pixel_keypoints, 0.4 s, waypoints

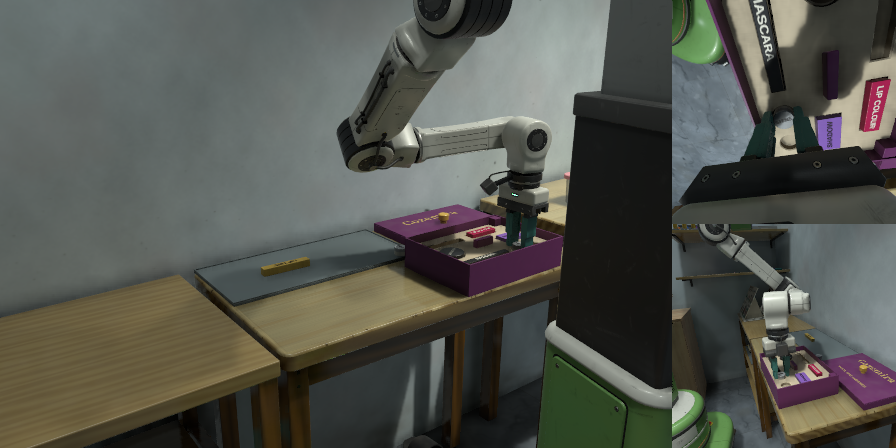R 388 38 1356, 2 95 31, -55 -25 80, 28. Base. Camera 535, -2 -95 -31

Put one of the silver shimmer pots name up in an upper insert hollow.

R685445501689531503674524499 B500500500
